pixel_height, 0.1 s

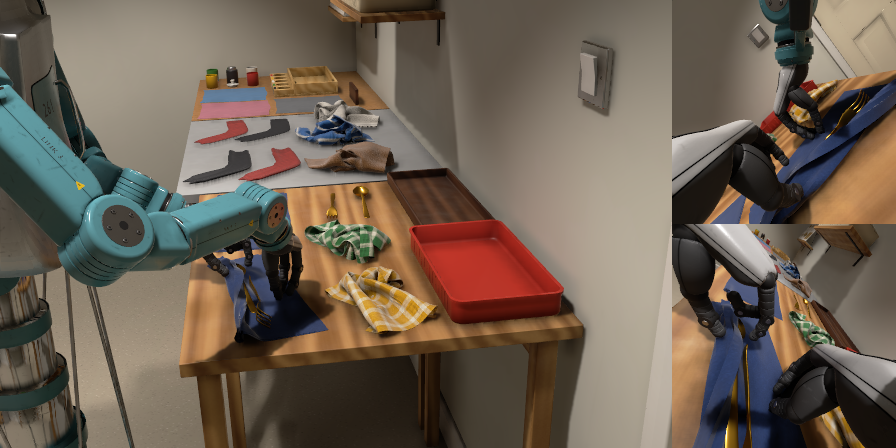R -116 588 1189, -6 100 2, 41 0 91, 6, tips 15 36 125, 21 57 125, 4 56 125. L -203 564 1248, 34 94 3, -93 34 -10, 17, tips 15 -24 124, 15 -69 125, 6 -43 74. Base. Camera 603, -1 37 93, 100 3 0

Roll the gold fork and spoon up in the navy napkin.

R281290012500500500501t501501500i500500500m500503502 L236264038501499500494t500497500i500504500m500500499
